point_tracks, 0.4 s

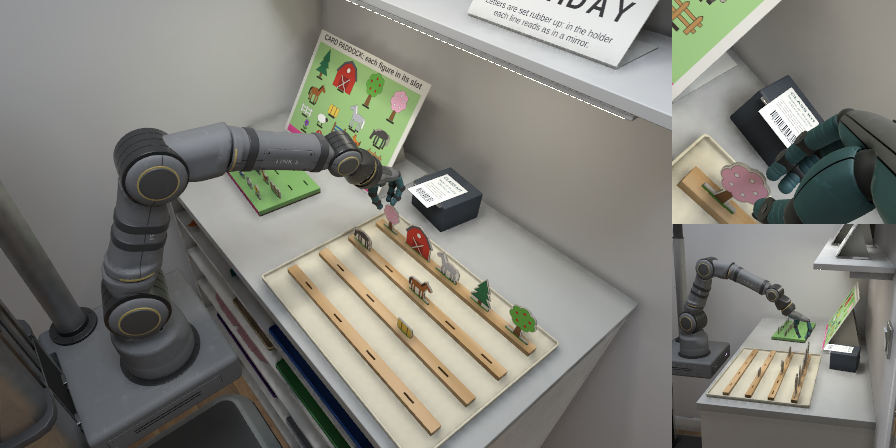R 104 -47 1009, 10 70 71, 81 -47 36, 15, tips 13 25 104, 17 53 105, 3 53 105. Base. Camera 769, -1 -73 -68
0: (382.4, 155.1, 0.924)
1: (377.6, 204.4, 1.003)
2: (390.4, 196.8, 1.015)
3: (0.013, 0.025, 0.104)
4: (0.017, 0.053, 0.105)
5: (0.003, 0.053, 0.105)
base: (0.000, 0.000, 0.000)

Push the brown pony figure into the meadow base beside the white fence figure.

0: (408.4, 189.9, 0.846)
1: (400.3, 240.1, 0.925)
2: (413.9, 231.5, 0.938)
4: (0.017, 0.053, 0.106)
